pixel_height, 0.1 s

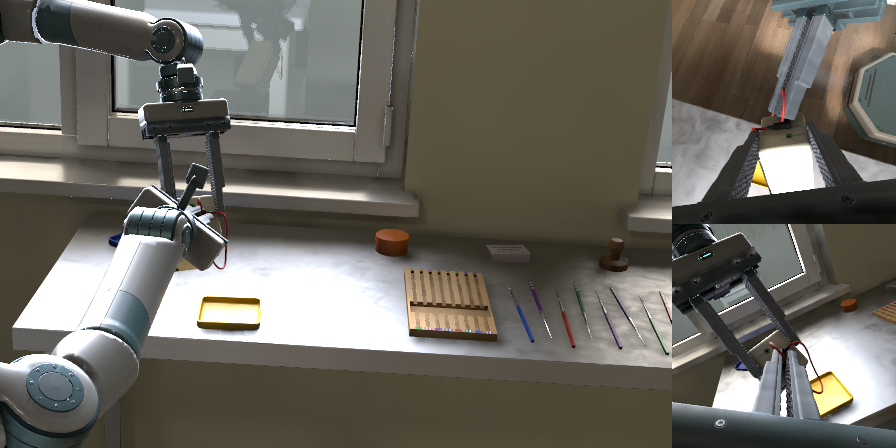R -166 579 1548, 11 25 96, 83 51 -23, 6. L -176 584 1585, 19 89 -41, -92 2 -40, 60. Camera 786, 2 35 94, 100 -6 0

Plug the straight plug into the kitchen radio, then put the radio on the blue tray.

R200216208500500500494 L195211202501500500490
